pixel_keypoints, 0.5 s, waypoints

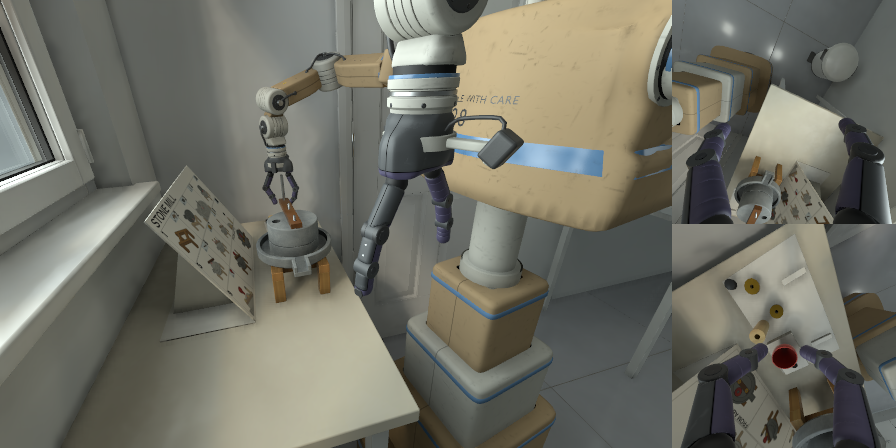R -176 -77 1005, 4 91 41, 98 5 -21, 37, tips 0 -27 146, 0 26 147. L 81 33 335, 3 91 42, -74 31 -60, 126, tips 0 73 146, 0 -72 147. Base. Camera 469, -3 -91 -42

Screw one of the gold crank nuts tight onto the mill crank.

R443433553441482551453484551t500500500i500500500 L580378500527585500606511500t500501500i500499500
